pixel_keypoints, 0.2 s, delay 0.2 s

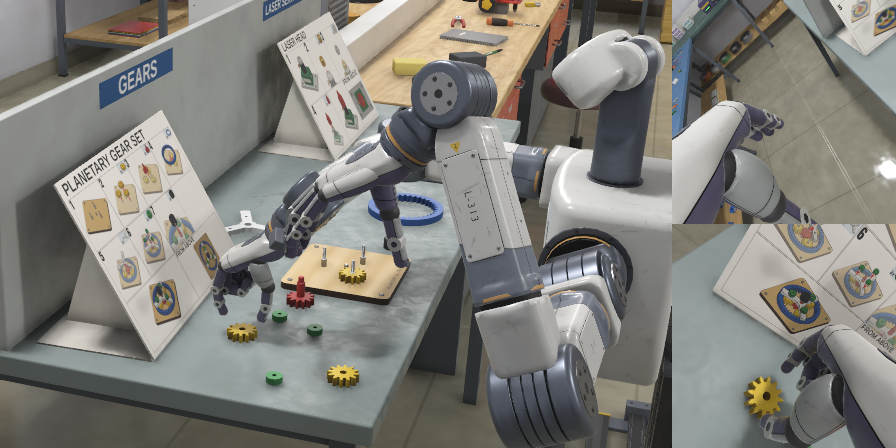R -147 136 1759, -5 93 37, -96 -15 25, 31, tips 15 15 124, 15 79 125, 6 44 74, -10 40 66, -22 39 60. L 16 29 1256, -5 93 37, 96 14 -24, 96, tips 15 12 123, 21 -106 124, 4 -106 125, -13 -107 122, -28 -104 102. Camera 828, 5 -93 -37

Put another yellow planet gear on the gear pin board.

R407549506423657505390648506t500500500i500501500m500500500r500500500l500500499 L519385500
